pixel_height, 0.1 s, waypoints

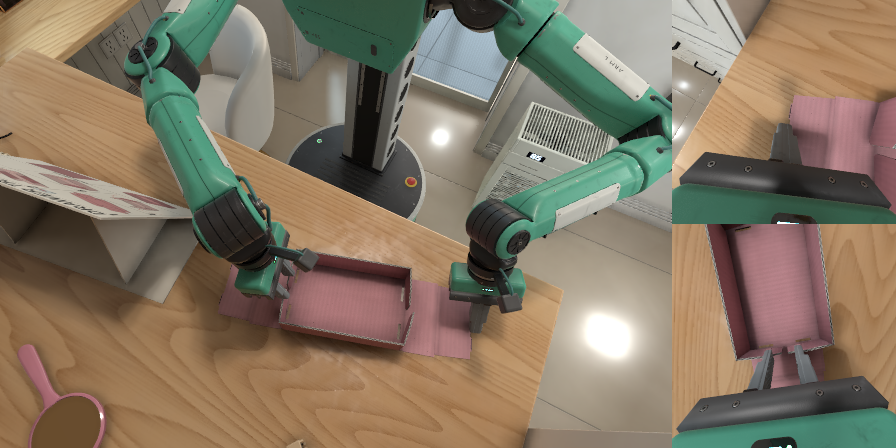R -80 645 216, 24 97 -6, -17 -1 -98, 31. L 260 691 154, 5 87 -49, -97 15 17, 0. Base. Camera 707, 1 89 46, 100 -2 0

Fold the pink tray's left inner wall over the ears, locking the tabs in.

R285284046501500501503 L474320039502501514500 B500500500
